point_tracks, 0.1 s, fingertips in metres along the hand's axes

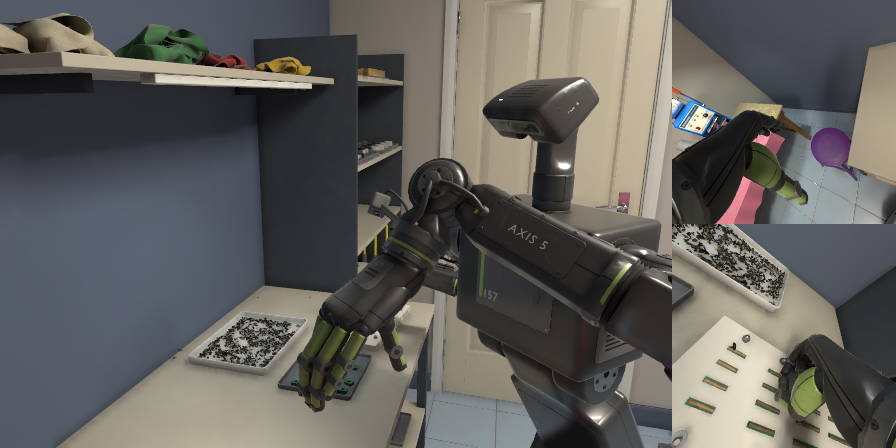R 59 291 1517, 0 97 24, -88 -11 47, 0, tips 17 37 106, 19 54 107, 7 44 69, -10 41 61, -21 41 55. L 21 168 570, 1 97 24, 88 -12 46, 96, tips 15 12 123, 21 -106 124, 4 -106 125, -13 -107 122, -28 -104 102. Base. Camera 662, -1 -97 -24
0: (355.3, 283.0, 1.488)
1: (357.9, 321.9, 1.512)
2: (351.9, 320.5, 1.522)
3 thumb: (0.017, 0.037, 0.106)
4 index: (0.019, 0.054, 0.107)
5 middle: (0.007, 0.044, 0.069)
6 ring: (-0.010, 0.041, 0.061)
7 little: (-0.021, 0.041, 0.055)
10: (354.0, 271.4, 0.541)
11: (397.1, 360.7, 0.597)
12: (307.2, 387.8, 0.543)
13 thumb: (0.015, 0.012, 0.123)
14 index: (0.021, -0.106, 0.124)
15 middle: (0.004, -0.106, 0.125)
16 ring: (-0.013, -0.107, 0.122)
17 little: (-0.028, -0.104, 0.102)
base: (0.000, 0.000, 0.000)

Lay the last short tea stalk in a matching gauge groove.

0: (354.9, 283.3, 1.487)
1: (358.4, 322.4, 1.510)
2: (350.9, 320.7, 1.522)
3 thumb: (0.017, 0.033, 0.107)
4 index: (0.018, 0.062, 0.108)
5 middle: (0.006, 0.044, 0.072)
6 ring: (-0.010, 0.041, 0.062)
7 little: (-0.021, 0.041, 0.056)
10: (353.9, 271.6, 0.541)
11: (397.0, 360.9, 0.597)
12: (307.0, 388.1, 0.543)
